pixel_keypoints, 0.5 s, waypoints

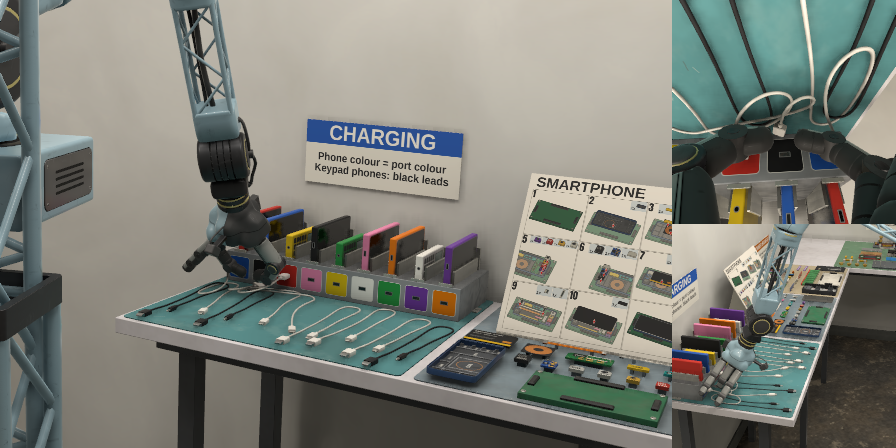R -164 101 1808, 11 79 61, -87 -22 44, 20, tips 0 -23 158, 30 124 157, 0 20 161, -30 122 160. Camera 495, 5 -98 -20

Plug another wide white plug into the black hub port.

R408510503425584506410576504t500501500i500501499m500499500r500504496
